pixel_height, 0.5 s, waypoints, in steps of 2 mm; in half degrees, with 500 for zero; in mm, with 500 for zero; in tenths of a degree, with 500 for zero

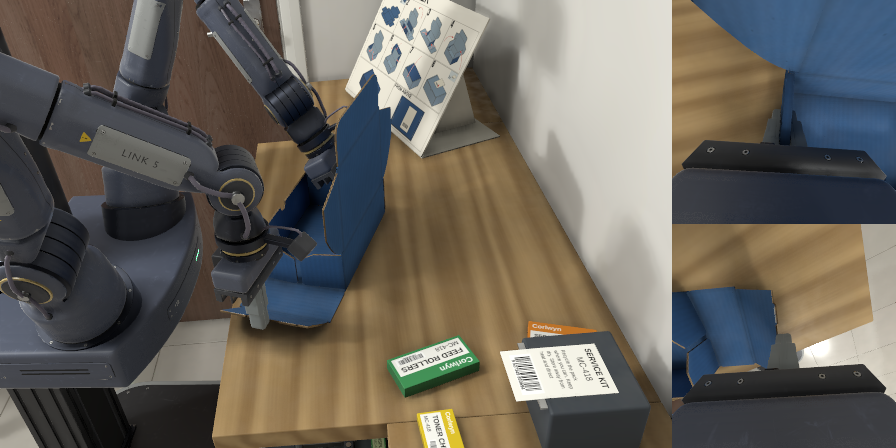R -158 601 659, 0 100 -1, -33 -1 -94, 0. L -9 635 997, 50 85 -17, -32 0 -95, 10. Base. Camera 1507, -5 56 82, 100 8 0

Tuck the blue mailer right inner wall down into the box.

R255339442501500499505 L361202433499500498499 B500500500
